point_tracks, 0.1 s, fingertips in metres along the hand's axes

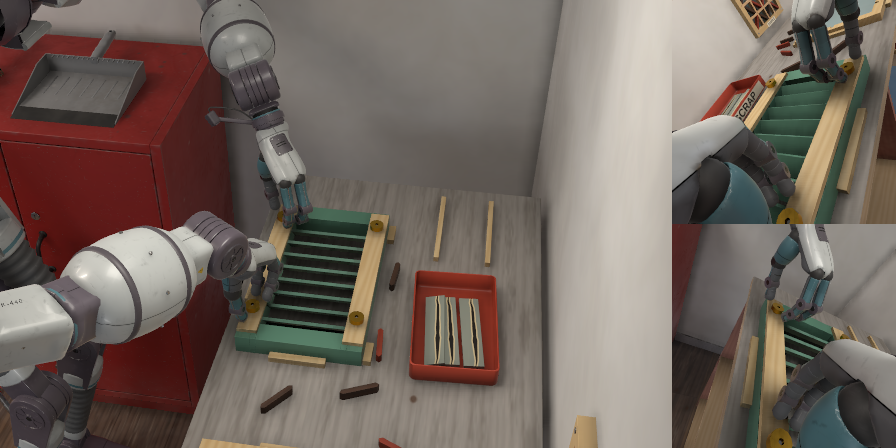R -148 135 1585, 0 78 63, 49 -54 68, 43, tips 21 26 154, 34 90 154, 9 89 154. L -104 -28 1784, 1 78 63, -58 -50 64, 42, tips 22 -26 153, 34 -89 154, 9 -90 155. Base. Camera 1167, -1 -78 -63
0: (246.7, 247.6, 1.510)
1: (240.8, 310.3, 1.564)
2: (260.7, 288.9, 1.607)
3 thumb: (0.021, 0.026, 0.154)
4 index: (0.034, 0.090, 0.154)
5 middle: (0.009, 0.089, 0.154)
10: (279.6, 159.2, 1.708)
11: (274.3, 201.3, 1.804)
12: (291.4, 216.8, 1.764)
13 thumb: (0.022, -0.026, 0.153)
14 index: (0.034, -0.089, 0.154)
15 middle: (0.009, -0.090, 0.155)
base: (0.000, 0.000, 0.000)

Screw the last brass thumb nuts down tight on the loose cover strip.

0: (246.9, 248.2, 1.512)
1: (241.5, 310.1, 1.567)
2: (260.2, 289.9, 1.608)
3 thumb: (0.021, 0.030, 0.153)
4 index: (0.034, 0.088, 0.154)
5 middle: (0.009, 0.087, 0.154)
10: (279.7, 160.2, 1.711)
11: (274.7, 202.4, 1.805)
12: (291.1, 217.4, 1.767)
13 thumb: (0.022, -0.028, 0.153)
14 index: (0.034, -0.087, 0.154)
15 middle: (0.009, -0.087, 0.154)
